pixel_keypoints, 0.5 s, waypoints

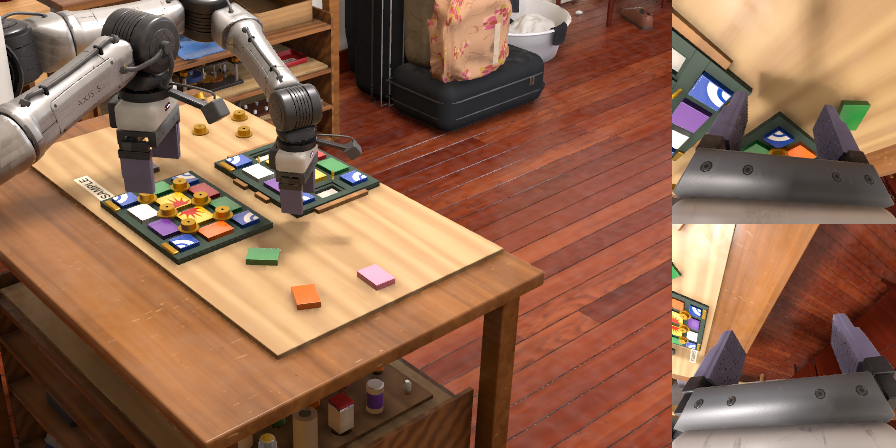R -242 -77 1428, 1 87 49, -19 48 -86, 94. L -68 -50 1941, 1 87 50, -23 49 -84, 72. Base. Camera 991, -1 -87 -49

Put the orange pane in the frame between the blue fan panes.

R309285500 L466443407470561407464519412 B500500500
